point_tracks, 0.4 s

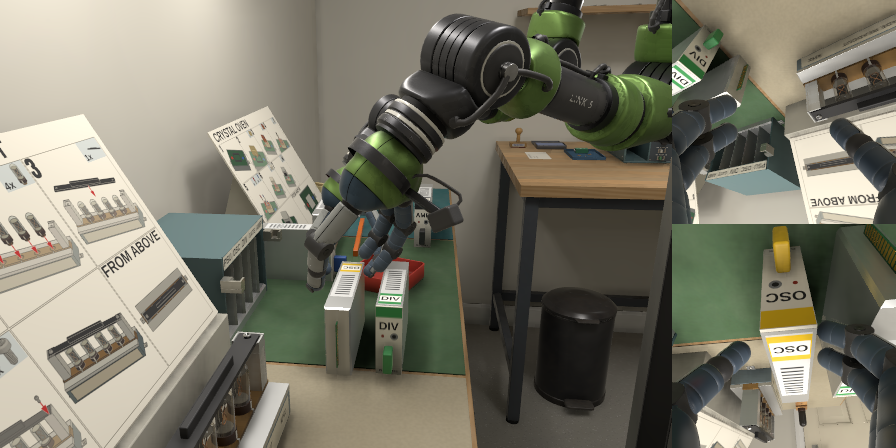R 18 63 873, -5 99 -15, 99 2 -16, 49, tips 0 -34 145, 12 32 146, -12 33 147. L 13 42 601, -28 78 56, -70 24 -67, 69, tips 0 44 146, 12 -43 147, -12 -43 147. Base. Camera 1286, -2 -95 -31
0: (350.3, 187.3, 0.891)
1: (324.4, 264.2, 0.879)
2: (369.9, 265.7, 0.868)
3: (0.000, -0.034, 0.145)
4: (0.012, 0.032, 0.146)
5: (-0.012, 0.033, 0.147)
10: (385.0, 168.0, 0.533)
11: (316.1, 276.5, 0.571)
12: (375.1, 252.1, 0.631)
13: (0.000, 0.044, 0.146)
14: (0.012, -0.043, 0.147)
15: (-0.012, -0.043, 0.147)
base: (0.000, 0.000, 0.000)

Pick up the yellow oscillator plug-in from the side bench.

0: (350.5, 196.3, 0.890)
1: (324.4, 273.4, 0.878)
2: (370.0, 275.1, 0.867)
4: (0.012, 0.033, 0.147)
10: (385.2, 167.6, 0.533)
11: (316.1, 276.1, 0.571)
12: (375.3, 251.8, 0.631)
